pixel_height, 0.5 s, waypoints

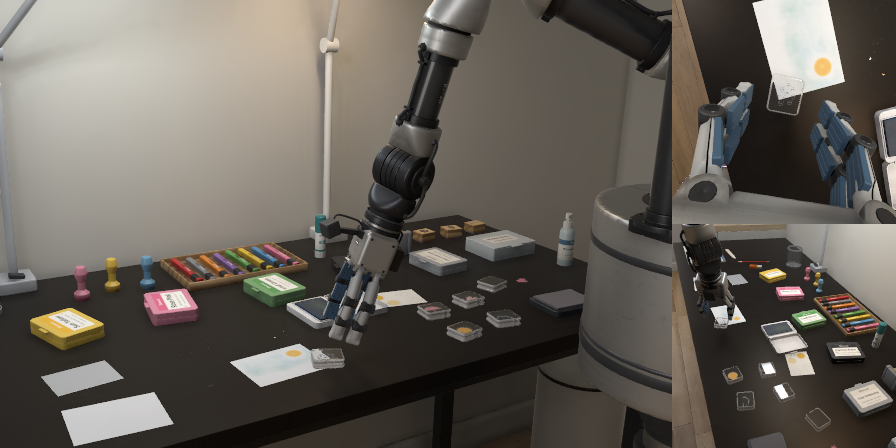R 22 504 1200, -34 94 -4, -12 0 99, 72. Camera 580, 1 28 96, 100 -2 0

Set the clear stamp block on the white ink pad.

R328346031500500500500
